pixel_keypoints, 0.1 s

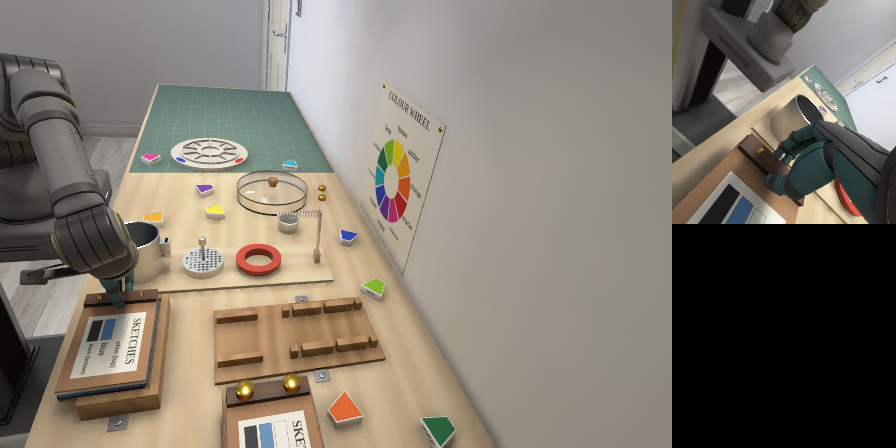R -348 113 639, -15 83 54, -24 -56 79, 20, tips 13 21 104, 20 54 105, 5 54 105. Base. Camera 1350, 13 -83 -54

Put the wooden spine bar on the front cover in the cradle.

R274512499284617496289589502t501499500i500501500m500501500 B500500500
